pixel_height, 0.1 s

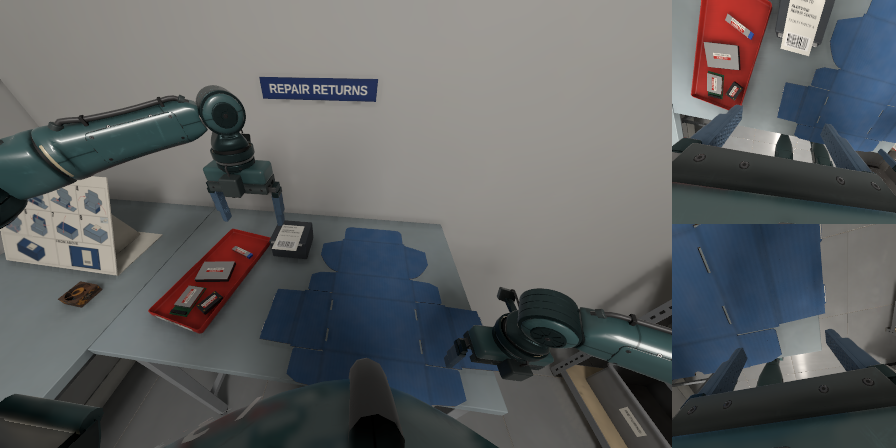R 291 509 162, -2 100 3, 99 2 -11, 110. L -177 298 377, 0 100 0, 99 0 -12, 110. Base. Head 7 40. Camera 579, 0 65 76, 100 0 0

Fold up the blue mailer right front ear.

R482368068497502499500 B500500500
